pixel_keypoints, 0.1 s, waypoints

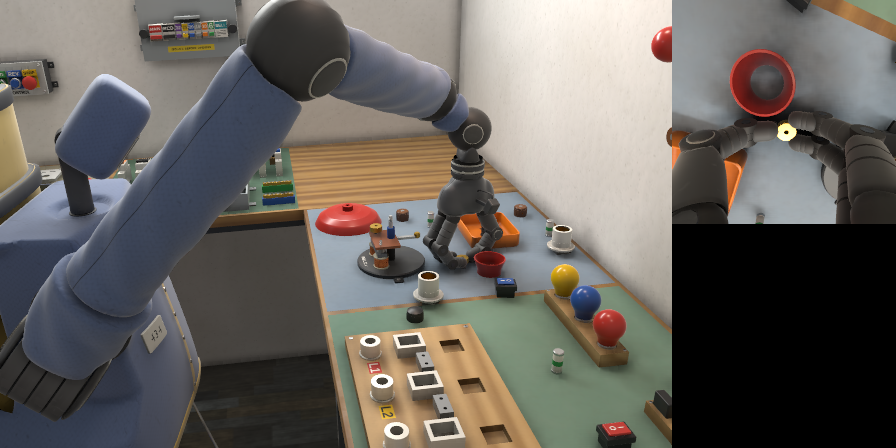R 247 74 1223, 4 92 39, -93 18 -33, 11, tips 0 -18 158, 15 14 159, -15 17 159. Base. Camera 571, -4 -92 -40

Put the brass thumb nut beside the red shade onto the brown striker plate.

R628446488630532488622535491t500504498i500496498m500496498 B499500500
